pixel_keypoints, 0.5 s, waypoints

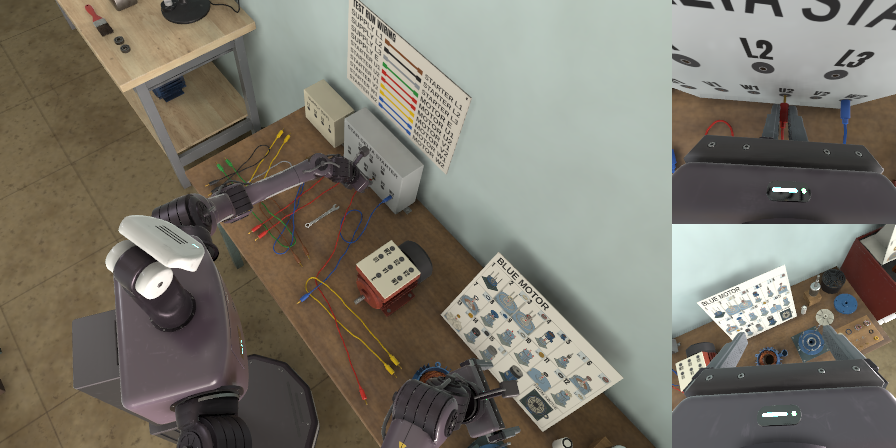R 305 325 955, 66 20 73, 26 84 -47, 110. L 105 -145 1724, 47 10 88, 59 70 -40, 11. Base. Camera 1520, 0 -49 -87

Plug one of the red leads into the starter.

R631763500 L518421503536433504532428501 B500500500
